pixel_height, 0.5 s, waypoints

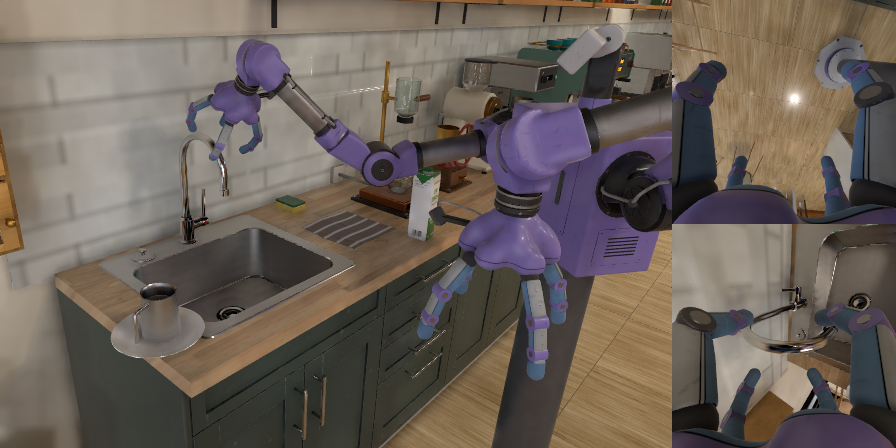R -293 375 1414, -45 81 39, -2 42 -91, 119, tips 0 -70 179, 70 0 179, 0 69 179, -70 0 179. L 258 444 688, 0 100 0, -24 0 97, 195, tips 0 110 179, 110 0 179, 0 -110 179, -110 0 179. Camera 904, 2 40 92, 100 -5 0

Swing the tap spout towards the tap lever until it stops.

R215148492500501500499t500500500i500500500m500500500r500500500 L493320459500500500500
